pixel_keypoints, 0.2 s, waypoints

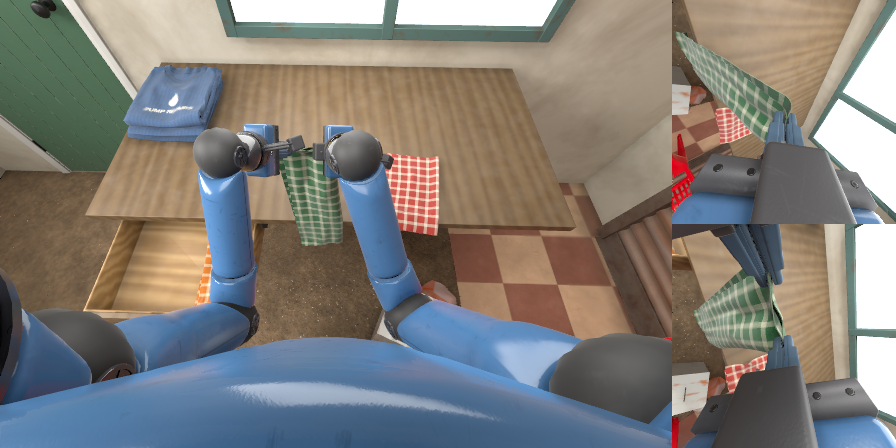R -18 -166 655, -22 -28 93, 2 -96 -28, 3. L -114 -167 656, 28 -26 92, 2 -96 -28, 6. Base. Camera 1595, 0 -47 -88

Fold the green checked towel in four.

R500373551492376542492366545 L421372559451364546451377544
